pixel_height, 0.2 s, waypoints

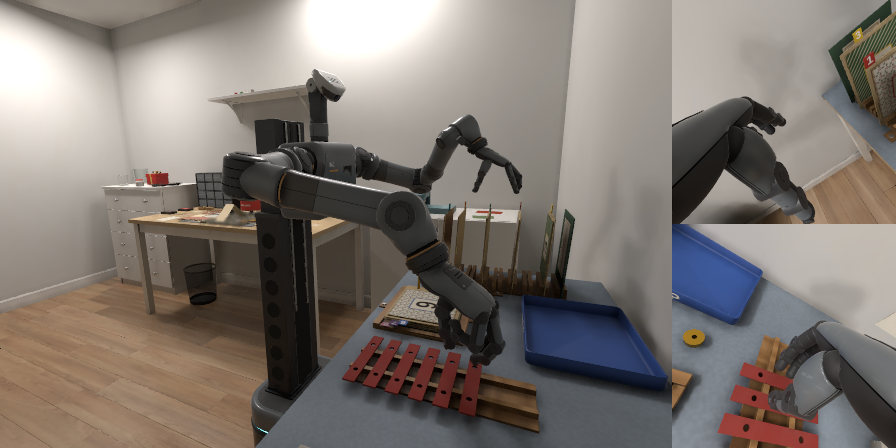R 187 289 482, -1 99 10, 77 8 -63, 26, tips 17 25 123, 25 68 124, 6 68 124, -13 40 67. L 503 115 1097, 0 100 0, -89 0 46, 96, tips 17 13 122, 29 -106 123, 6 -107 125, -18 -107 121. Base. Camera 348, -1 19 98, 100 3 0

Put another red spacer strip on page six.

R470351058493484498501t500501500i500500500m500501500r500500499 L495188233 B500500500
